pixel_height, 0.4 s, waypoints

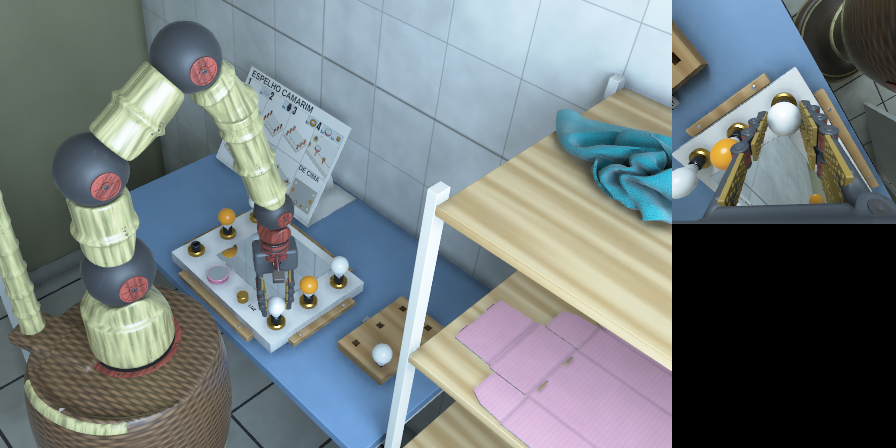R -81 1202 1092, 0 100 0, -98 1 -20, 42. Base. Camera 1307, 3 66 75, 100 -5 0

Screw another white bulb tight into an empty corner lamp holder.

R275302103500610501496 B500500500
